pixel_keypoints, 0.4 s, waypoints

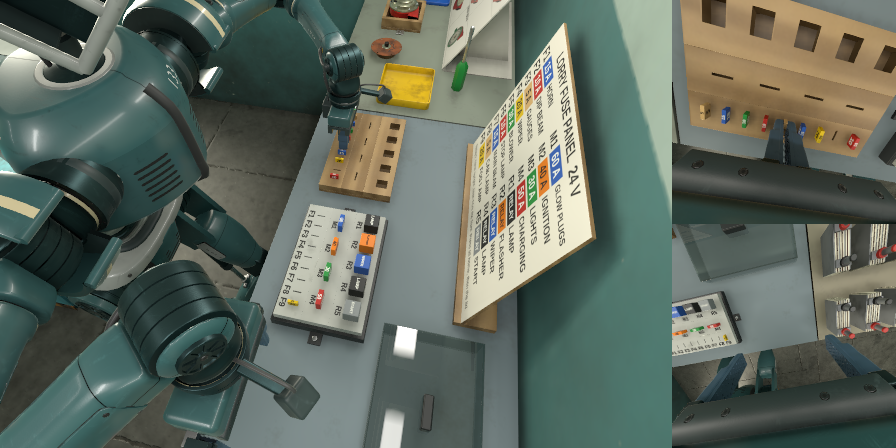R -103 182 454, 2 57 82, -21 81 -55, 110. L 19 -191 969, 1 57 82, -23 80 -55, 4. Base. Camera 726, -2 -57 -82

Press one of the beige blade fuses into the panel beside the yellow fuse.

R377696501 L507307489506375492508367488 B500500500
